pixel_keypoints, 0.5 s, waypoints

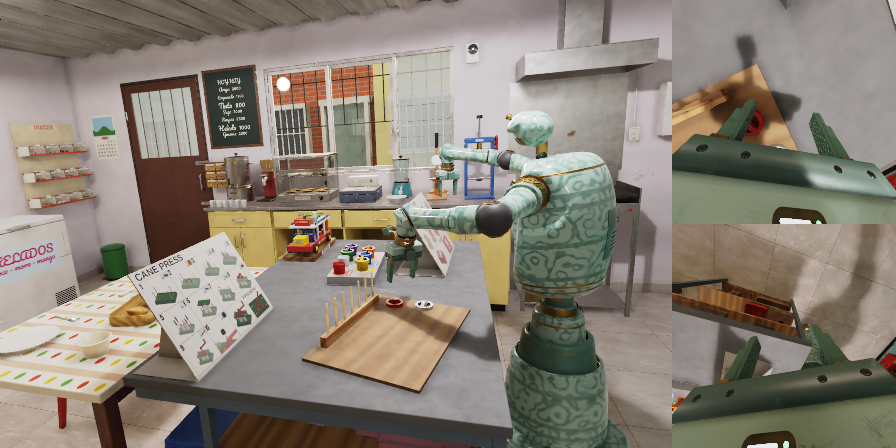R 578 -158 2110, 7 98 21, 97 -11 22, 69. L 216 173 1354, -3 92 38, 92 -12 36, 76. Base. Camera 1413, -7 -97 -21

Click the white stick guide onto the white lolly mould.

R610419500602454500618452500 L593552418599598431574607424 B500500500
